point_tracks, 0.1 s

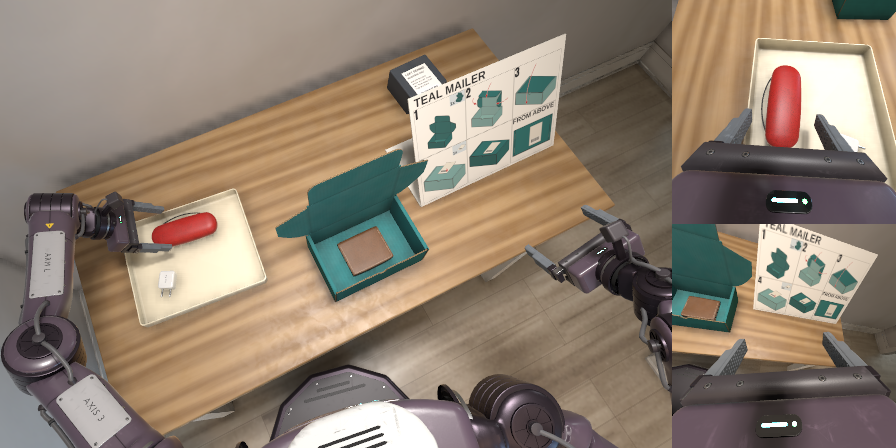R 401 15 775, -21 -41 89, 80 -59 -8, 110. L -412 10 1025, 63 8 77, 32 88 -35, 91. Base. Camera 1025, 0 -38 -93
0: (611.7, 264.8, 0.669)
1: (528.9, 252.7, 0.780)
2: (590.3, 209.7, 0.770)
10: (108.0, 223.4, 0.933)
11: (164.8, 248.4, 1.006)
12: (156.3, 207.1, 1.045)
base: (0.000, 0.000, 0.000)

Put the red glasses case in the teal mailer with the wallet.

0: (611.6, 264.6, 0.669)
1: (528.8, 252.5, 0.781)
2: (590.3, 209.6, 0.770)
10: (120.3, 224.2, 0.953)
11: (175.2, 248.7, 1.026)
12: (166.5, 208.1, 1.065)
